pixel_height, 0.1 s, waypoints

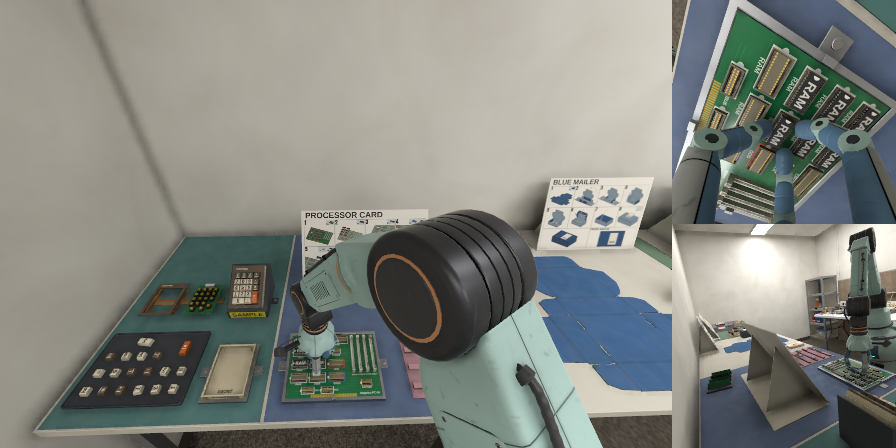R -47 660 342, 0 100 -1, -3 1 100, 27, tips 0 -22 147, 18 11 146, -18 11 146. Base. Camera 690, 0 56 83, 100 0 0

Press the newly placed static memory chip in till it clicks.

R317357031500499501502t500499500i501500500m500500500 B500500500
